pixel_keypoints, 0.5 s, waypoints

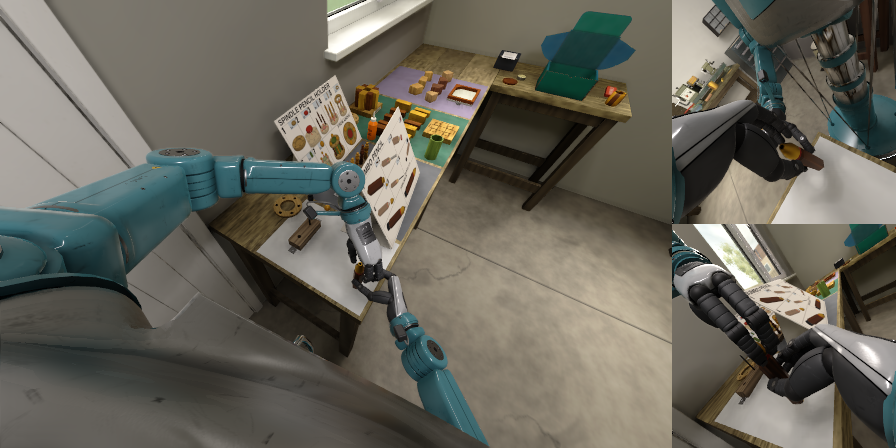R 62 135 623, -85 -28 45, 50 -70 51, 17, tips 16 29 124, 24 61 126, 7 61 125. L 59 105 582, -2 60 80, -55 -67 49, 38, tips 16 -20 124, 24 -73 126, 7 -73 125. Base. Head 25 53. Camera 668, 0 -60 -80

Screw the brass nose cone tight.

R569606499521583506525571494t501522492i498490496m499489495 L530522503514563476534563528t500499500i499499499m500500500 B500500500 E499500
